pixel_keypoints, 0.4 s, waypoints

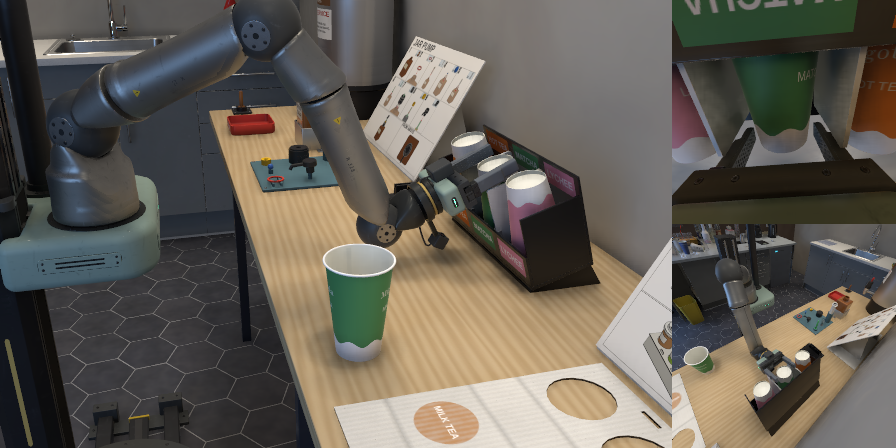R 266 -107 1103, 87 -49 4, -25 -37 90, 79. Camera 502, 0 -92 -39

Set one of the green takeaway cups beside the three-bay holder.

R587449494664411493638385493
